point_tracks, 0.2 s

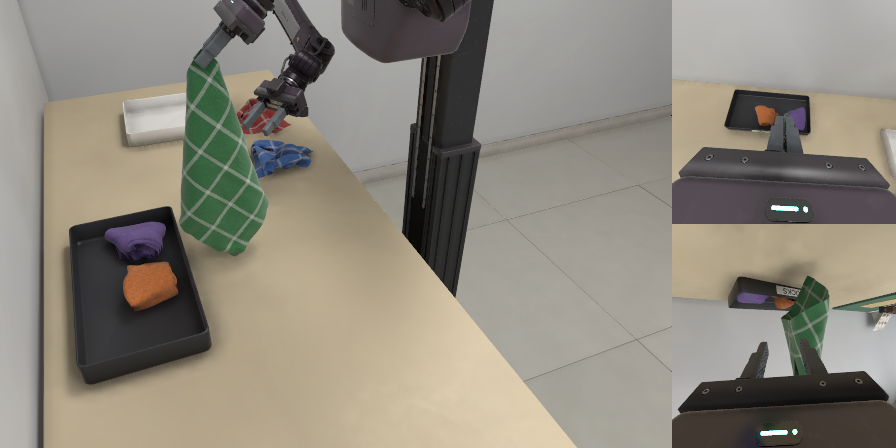R -176 -219 1302, -49 76 -43, 85 31 -42, 45. L -233 -288 1010, -69 70 18, -38 -55 74, 2. Base. Camera 803, 0 -80 -60
0: (284.9, 90.3, 1.353)
1: (245.3, 122.1, 1.316)
2: (268.4, 129.2, 1.288)
10: (247.0, 4.6, 0.989)
11: (200.4, 55.6, 1.018)
12: (203.0, 59.9, 1.002)
base: (0.000, 0.000, 0.000)

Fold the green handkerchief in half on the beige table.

0: (284.9, 90.4, 1.353)
1: (245.2, 122.1, 1.316)
2: (268.3, 129.2, 1.288)
10: (247.1, 4.6, 0.989)
11: (200.4, 55.4, 1.019)
12: (203.1, 59.9, 1.002)
